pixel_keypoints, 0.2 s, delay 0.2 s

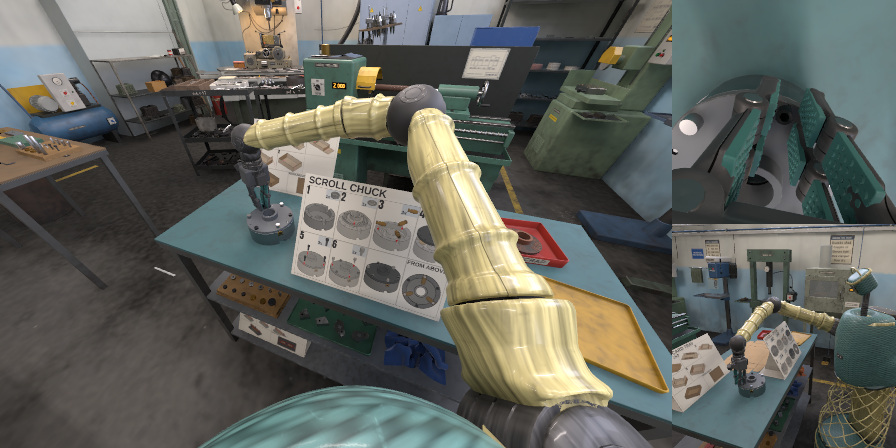R -273 -78 822, -2 76 64, 74 -42 53, 19. Base. Head -20 40. Camera 554, 0 -76 -64

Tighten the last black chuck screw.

R418422500422468511428467490 B500500500
